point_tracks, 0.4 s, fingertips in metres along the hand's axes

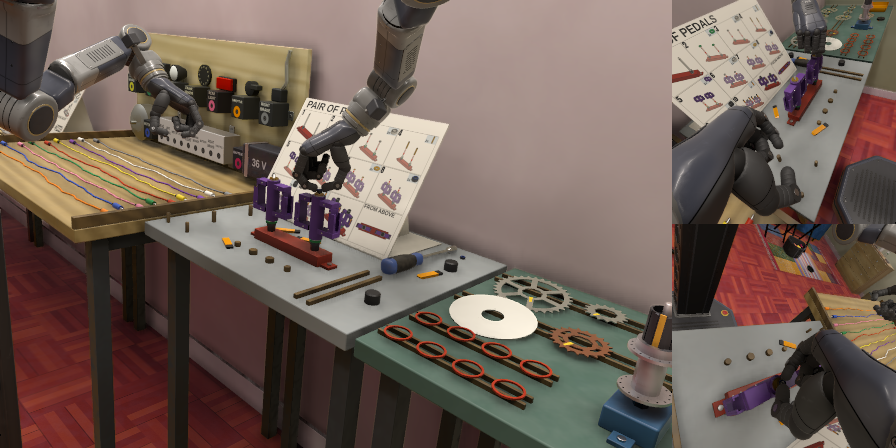R -33 -57 1025, -9 95 30, -100 -9 0, 0, tips 17 35 106, 19 55 108, 7 44 71, -10 41 63, -21 39 57. L -336 -176 1158, -5 98 -18, -99 -7 -9, 14, tips 18 -27 106, 17 -67 108, 6 -44 74, -10 -40 66, -21 -39 60. Base. Camera 390, 9 -95 -30
0: (322.4, 126.8, 0.990)
1: (322.6, 192.6, 1.025)
2: (311.8, 191.7, 1.025)
3 thumb: (0.017, 0.035, 0.106)
4 index: (0.019, 0.055, 0.108)
5 middle: (0.007, 0.044, 0.071)
6 ring: (-0.010, 0.041, 0.063)
7 little: (-0.021, 0.039, 0.057)
10: (179.1, 84.4, 1.180)
11: (165.0, 137.8, 1.157)
12: (181.5, 139.1, 1.160)
13 thumb: (0.018, -0.027, 0.106)
14 index: (0.017, -0.067, 0.108)
15 middle: (0.006, -0.044, 0.074)
16 ring: (-0.010, -0.040, 0.066)
17 little: (-0.021, -0.039, 0.060)
base: (0.000, 0.000, 0.000)

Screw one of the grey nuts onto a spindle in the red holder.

0: (323.7, 127.1, 0.990)
1: (321.9, 193.7, 1.019)
2: (314.8, 191.1, 1.032)
3 thumb: (0.019, 0.042, 0.103)
4 index: (0.020, 0.047, 0.104)
5 middle: (0.007, 0.044, 0.070)
6 ring: (-0.010, 0.041, 0.062)
10: (179.3, 84.3, 1.179)
11: (165.1, 137.8, 1.156)
12: (181.7, 139.1, 1.159)
14 index: (0.018, -0.067, 0.108)
